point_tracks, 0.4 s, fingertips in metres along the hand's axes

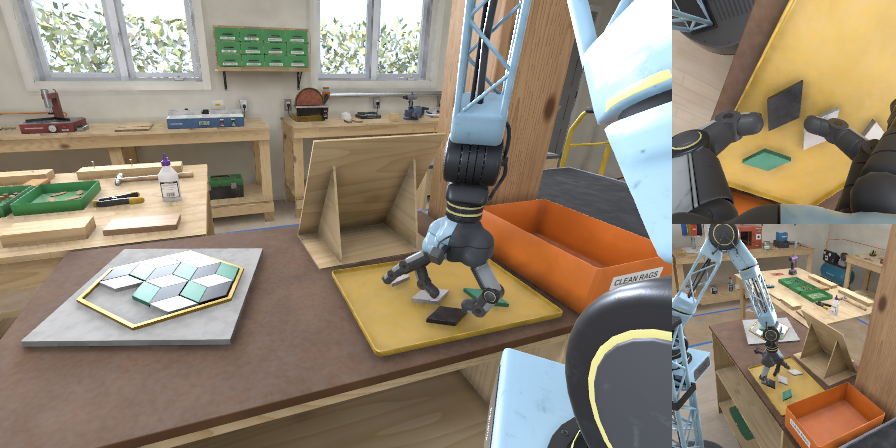R 218 149 692, -1 92 40, -73 -28 63, 46, tips 0 -36 157, 30 124 157, 0 34 160, -30 122 159. Base. Camera 1329, 1 -92 -39
0: (457.5, 245.0, 0.644)
1: (465.1, 308.3, 0.671)
2: (433.1, 294.0, 0.713)
3 thumb: (0.000, -0.036, 0.157)
4 index: (0.030, 0.124, 0.157)
5 middle: (0.000, 0.034, 0.160)
6 ring: (-0.030, 0.122, 0.159)
base: (0.000, 0.000, 0.000)

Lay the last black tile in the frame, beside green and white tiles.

0: (455.8, 254.6, 0.652)
1: (463.6, 316.5, 0.679)
2: (431.6, 302.4, 0.719)
5 middle: (0.000, 0.033, 0.160)
6 ring: (-0.030, 0.125, 0.156)
